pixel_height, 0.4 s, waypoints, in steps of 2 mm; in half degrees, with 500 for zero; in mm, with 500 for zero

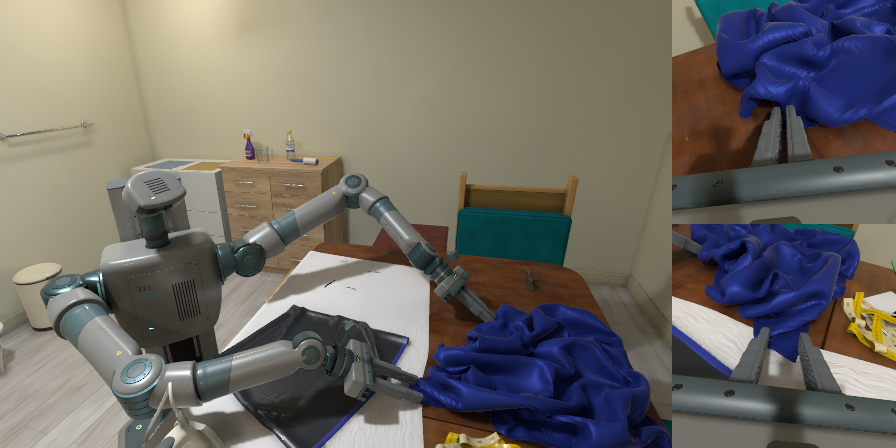R 150 667 668, 89 45 1, 1 1 -100, 42. L 416 667 915, 66 55 -51, -61 0 -79, 8. Camera 1446, -1 36 93, 100 4 0

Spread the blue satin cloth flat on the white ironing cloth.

R414391384499499507490 L490322383506499507498
